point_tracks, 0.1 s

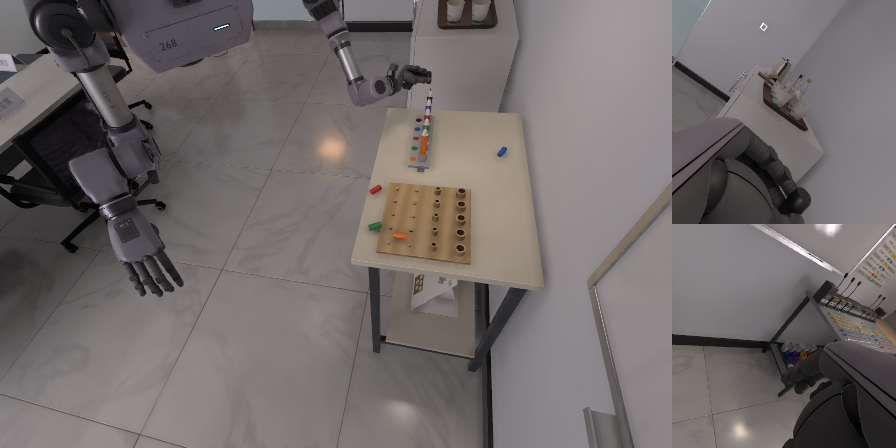R -360 86 765, 10 63 77, 51 63 -58, 96, tips 15 -12 123, 26 105 124, 5 106 125, -16 106 122, -40 102 103. L 313 -508 1243, 99 7 13, 3 77 -63, 13, tips 15 -31 124, 22 -60 125, 5 -59 125, -12 -43 56, -28 -40 51. Base. Camera 849, -10 -63 -77
0: (136.7, 228.5, 0.673)
1: (159.7, 245.3, 0.799)
2: (172.9, 283.3, 0.731)
3: (0.015, -0.012, 0.123)
4: (0.026, 0.105, 0.124)
5: (0.005, 0.106, 0.125)
6: (-0.016, 0.106, 0.122)
7: (-0.040, 0.102, 0.103)
10: (392.0, 71.7, 1.227)
11: (426.5, 78.4, 1.233)
12: (424.7, 73.5, 1.254)
13: (0.015, -0.031, 0.124)
14: (0.022, -0.060, 0.125)
15: (0.005, -0.059, 0.125)
16: (-0.012, -0.043, 0.056)
17: (-0.028, -0.040, 0.051)
base: (0.000, 0.000, 0.000)

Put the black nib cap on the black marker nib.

10: (394.7, 74.4, 1.224)
11: (428.5, 81.2, 1.237)
12: (427.3, 78.1, 1.250)
13: (0.015, -0.041, 0.121)
14: (0.022, -0.054, 0.123)
15: (0.005, -0.055, 0.124)
16: (-0.012, -0.042, 0.056)
17: (-0.027, -0.039, 0.051)
